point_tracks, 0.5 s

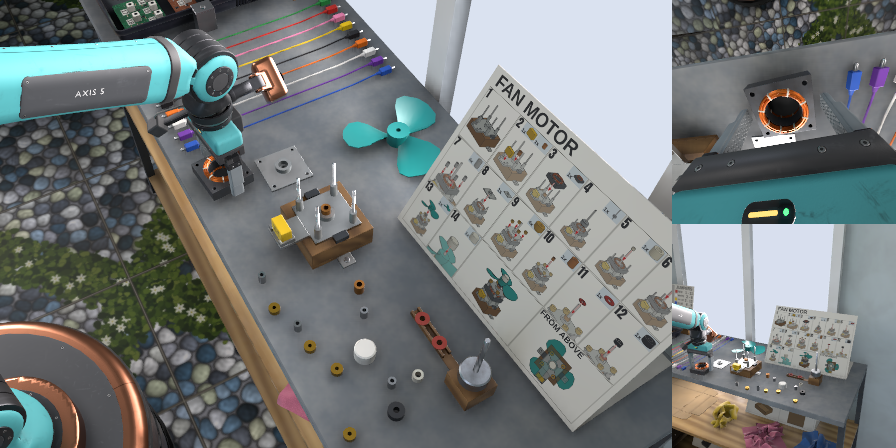R -194 -95 1172, 0 59 81, -56 -67 49, 96. Camera 926, 0 -58 -81
0: (210.6, 116.6, 1.074)
1: (237.6, 189.0, 1.143)
2: (204.8, 146.0, 1.200)

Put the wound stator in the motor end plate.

0: (210.9, 120.2, 1.081)
1: (232.0, 184.1, 1.159)
2: (210.6, 156.1, 1.196)
